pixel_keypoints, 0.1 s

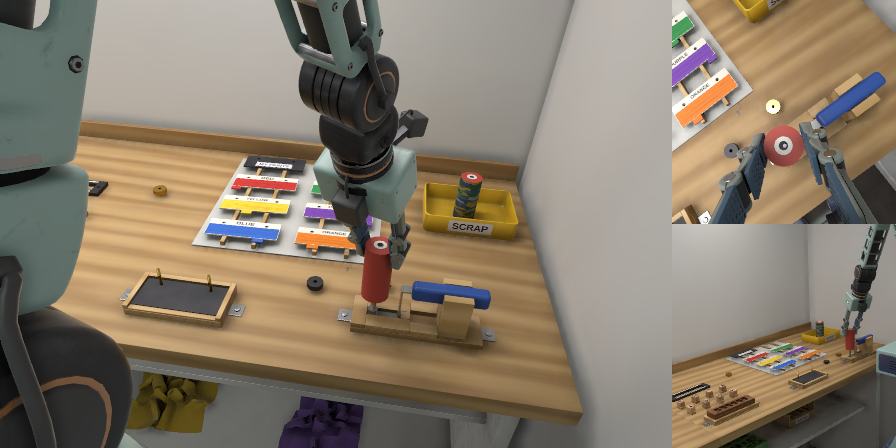R 59 32 655, 17 55 82, 86 32 -39, 39. Base. Camera 541, 4 -81 -58

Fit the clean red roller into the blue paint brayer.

R531476518525541513557559520 B500500500
